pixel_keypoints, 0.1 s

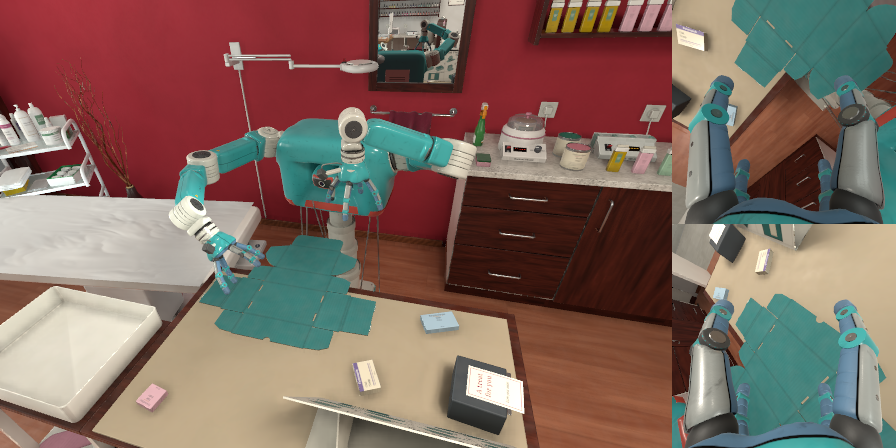R -246 130 934, 66 74 14, -60 40 69, 126, tips 0 -73 123, 72 0 123, 0 72 123, -72 0 123. L 47 -58 939, 4 83 56, -95 -15 29, 126, tips 0 73 123, 73 0 123, 0 -73 123, -73 0 123. Base. Camera 817, -4 -83 -56

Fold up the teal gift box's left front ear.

R372523505414568526386582515t500500500i500500500m500500500r500500500 L516406500
